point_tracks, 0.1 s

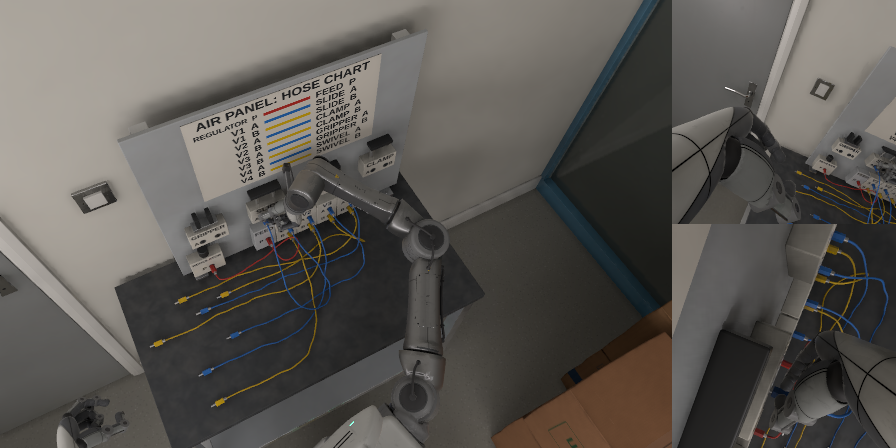R -201 -7 1595, -85 34 40, 48 20 85, 0, tips 18 42 123, 19 63 123, 7 49 68, -11 46 60. L -434 361 1106, 48 -25 84, 82 46 -33, 13, tips 16 -30 122, 18 -72 123, 7 -47 80, -11 -43 71. Base. Camera 1598, 2 -50 -87
0: (298.8, 205.6, 1.547)
1: (261.6, 219.6, 1.586)
2: (265.8, 221.1, 1.604)
3: (0.018, 0.042, 0.123)
4: (0.019, 0.063, 0.123)
5: (0.007, 0.049, 0.068)
6: (-0.011, 0.046, 0.060)
10: (58.7, 442.7, 1.005)
11: (119.3, 412.0, 1.101)
12: (107.5, 402.4, 1.112)
13: (0.016, -0.030, 0.122)
14: (0.018, -0.072, 0.123)
15: (0.007, -0.047, 0.080)
16: (-0.011, -0.043, 0.071)
base: (0.000, 0.000, 0.000)

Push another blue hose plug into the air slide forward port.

0: (297.4, 203.5, 1.551)
1: (260.2, 217.4, 1.591)
2: (264.4, 218.9, 1.608)
3: (0.022, 0.073, 0.104)
4: (0.025, 0.034, 0.103)
10: (58.4, 441.7, 1.007)
11: (118.9, 411.2, 1.102)
12: (107.3, 401.6, 1.113)
13: (0.017, -0.030, 0.123)
15: (0.007, -0.047, 0.079)
16: (-0.011, -0.044, 0.070)
